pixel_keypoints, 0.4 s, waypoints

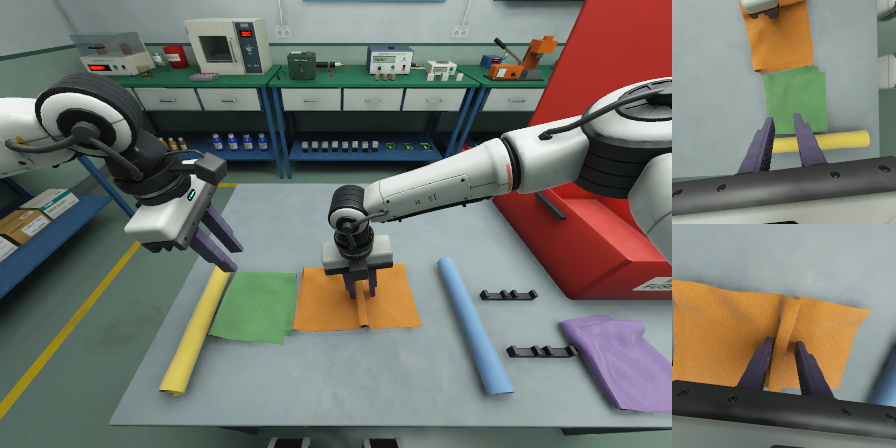R 62 158 529, 15 70 70, 99 -14 -8, 36. L -192 60 411, 14 63 77, 1 77 -64, 30. Base. Head 0 45. Camera 1304, 0 -71 -71

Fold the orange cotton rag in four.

R528555505517600502538598508 L354482501 B500500500
